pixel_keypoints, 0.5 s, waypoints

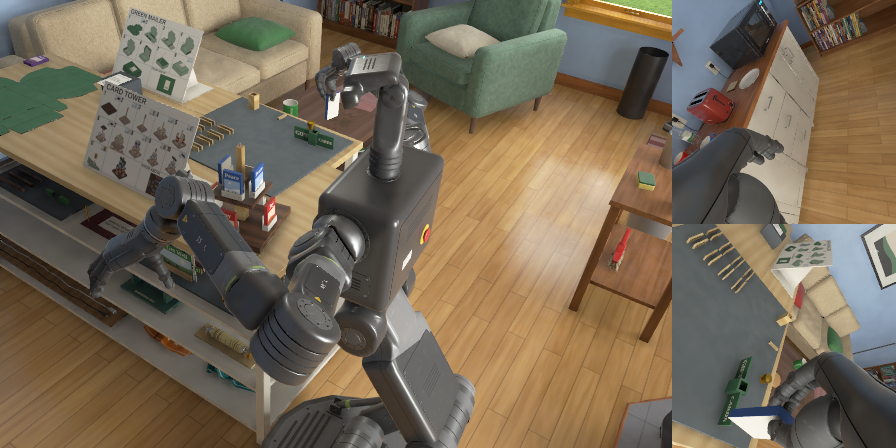R -24 -437 2112, 15 63 76, -73 -45 51, 7, tips 15 33 124, 24 55 126, 6 56 125, -10 43 55, -22 42 51. L -357 104 1095, -7 79 61, 100 2 9, 96, tips 15 12 123, 21 -106 124, 4 -106 125, -13 -107 122, -28 -104 102. Base. Camera 1183, 7 -79 -60

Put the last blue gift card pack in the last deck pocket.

R486267502494311503490308501t502512496i498492497m499494497r500500500l501499501 L291505502334584502267583502 B536594459
